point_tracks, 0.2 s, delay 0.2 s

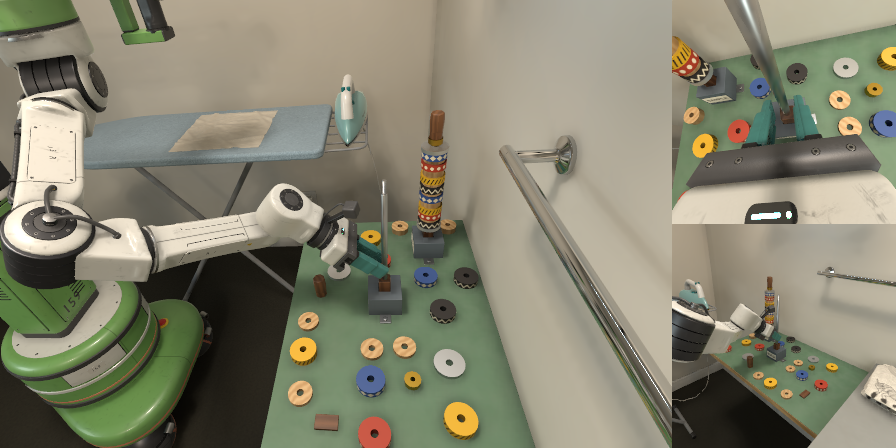R 87 80 732, 82 47 32, -6 62 -78, 28. Base. Camera 640, -9 -78 -62
0: (328.9, 235.3, 0.694)
1: (378.1, 254.7, 0.751)
2: (378.9, 271.7, 0.713)
base: (0.000, 0.000, 0.000)

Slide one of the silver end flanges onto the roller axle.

0: (308.3, 243.3, 0.678)
1: (360.6, 257.3, 0.748)
2: (358.3, 290.4, 0.680)
